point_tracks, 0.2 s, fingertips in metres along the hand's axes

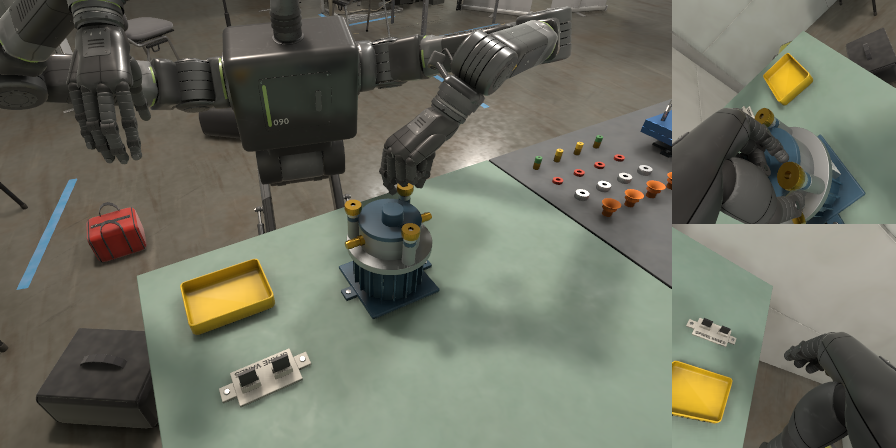R -284 -133 621, 5 76 65, 17 63 -75, 96, tips 15 -12 123, 21 106 124, 4 106 125, -13 107 122, -28 104 102. L 120 -68 743, 6 76 65, 95 -25 21, 19, tips 14 -23 124, 15 -71 125, 6 -43 71, -10 -41 63, -21 -39 57. Base. Camera 1417, -5 -76 -65
0: (104.0, 44.5, 0.543)
1: (143.5, 112.6, 0.665)
2: (129.5, 151.0, 0.578)
3 thumb: (0.015, -0.012, 0.123)
4 index: (0.021, 0.106, 0.124)
5 middle: (0.004, 0.106, 0.125)
6 ring: (-0.013, 0.107, 0.122)
7 little: (-0.028, 0.104, 0.102)
10: (408.9, 119.3, 0.664)
11: (415.4, 180.6, 0.747)
12: (394.5, 185.8, 0.739)
13 thumb: (0.014, -0.023, 0.124)
14 index: (0.015, -0.071, 0.125)
15 middle: (0.006, -0.043, 0.071)
16 ring: (-0.010, -0.041, 0.063)
17 little: (-0.021, -0.039, 0.057)
base: (0.000, 0.000, 0.000)

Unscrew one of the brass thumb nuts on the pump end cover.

0: (103.9, 44.8, 0.543)
1: (143.5, 112.8, 0.664)
2: (129.4, 151.4, 0.577)
10: (408.9, 119.9, 0.665)
11: (416.5, 184.9, 0.739)
12: (393.2, 182.5, 0.748)
13 thumb: (0.015, -0.022, 0.124)
15 middle: (0.006, -0.043, 0.073)
16 ring: (-0.010, -0.041, 0.064)
17 little: (-0.021, -0.039, 0.059)
